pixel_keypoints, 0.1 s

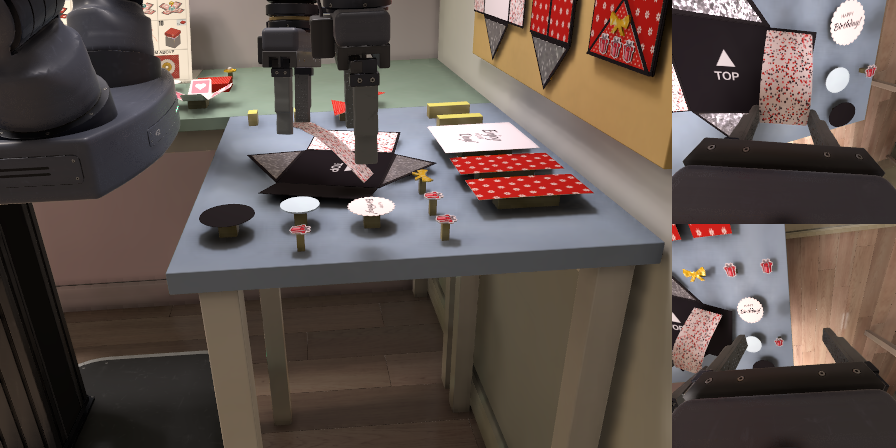R 25 -93 595, 4 90 43, 5 43 -90, 110. L -57 -139 803, 0 96 27, -25 26 -93, 67. Camera 313, -4 -90 -43

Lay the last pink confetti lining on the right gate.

R520176500518337500529392500 L457212497449353503467345492
